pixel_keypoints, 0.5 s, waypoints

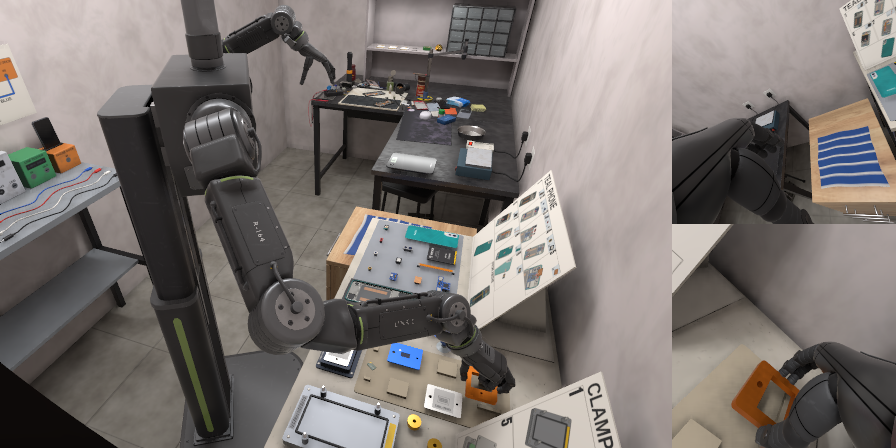R 287 310 784, 1 83 56, 95 17 -27, 53, tips 13 7 105, 20 73 106, 6 73 105, -8 35 47, -18 35 43. L -60 -459 1278, -1 83 56, -98 10 -17, 81, tips 13 10 103, 18 -89 104, 3 -90 105, -11 -90 102, -24 -88 86. Base. Camera 742, 1 -82 -57

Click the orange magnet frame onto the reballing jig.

R588644538567700532595710538t502519497i499490500m500490499r500500500l501499501 L480226500465287500496285500 B500500500
